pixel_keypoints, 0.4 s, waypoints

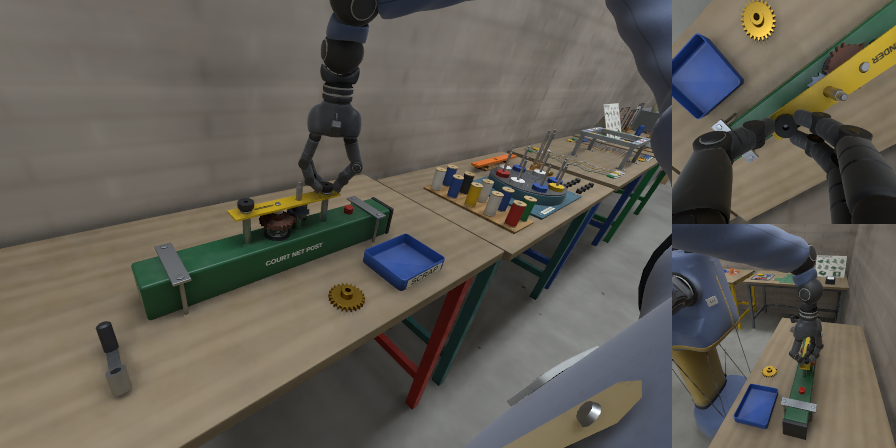R -18 -94 725, -11 85 52, -99 -12 -2, 19, tips 0 -22 176, 15 21 177, -15 19 177. Camera 472, 11 -85 -51

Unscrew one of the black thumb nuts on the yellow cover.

R497358498495435507487439487t500532484i500477490m500478490
